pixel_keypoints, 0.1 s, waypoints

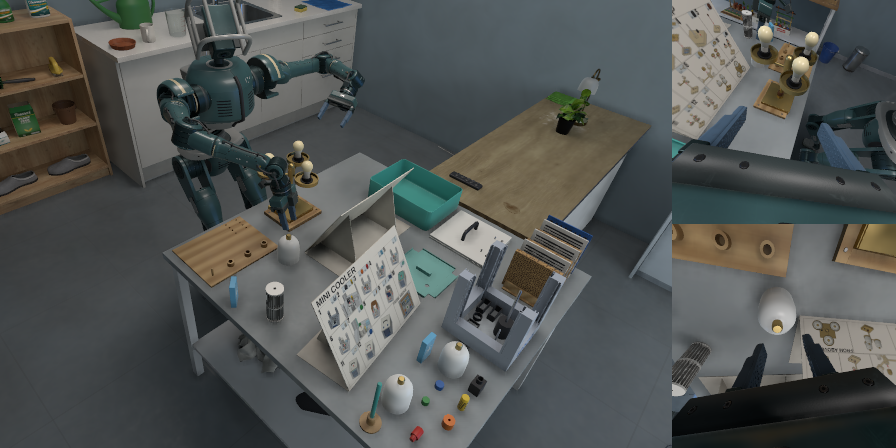R -161 -8 1615, 14 81 57, 37 -57 73, 51. L -19 -423 1908, -48 85 -20, -84 -39 37, 99. Base. Camera 1193, 8 -77 -63

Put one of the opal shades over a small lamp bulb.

R446455500448508499457490499 L508309500482337500507351500 B500500500
